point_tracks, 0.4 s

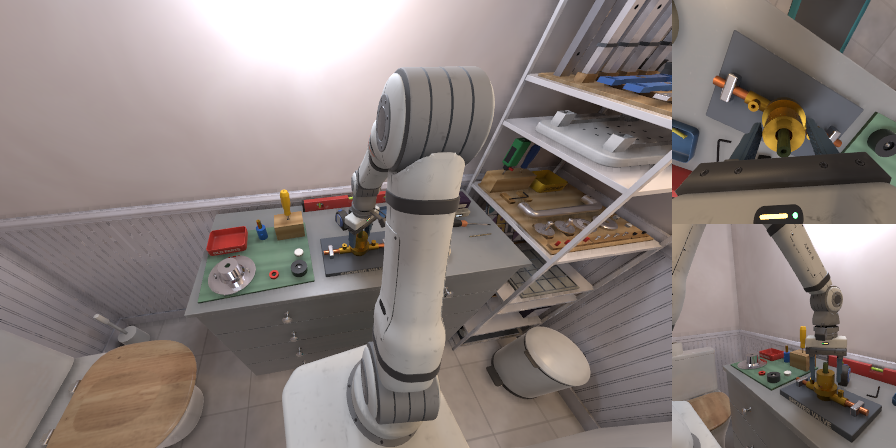R 81 49 772, 0 71 71, -72 49 -49, 63. Base. Camera 664, 0 -71 -70
0: (361.7, 211.0, 0.687)
1: (366.8, 231.2, 0.792)
2: (350.3, 243.9, 0.751)
base: (0.000, 0.000, 0.000)

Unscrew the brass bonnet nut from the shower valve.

0: (361.6, 210.8, 0.687)
1: (370.3, 235.2, 0.778)
2: (346.9, 239.4, 0.765)
base: (0.000, 0.000, -0.001)
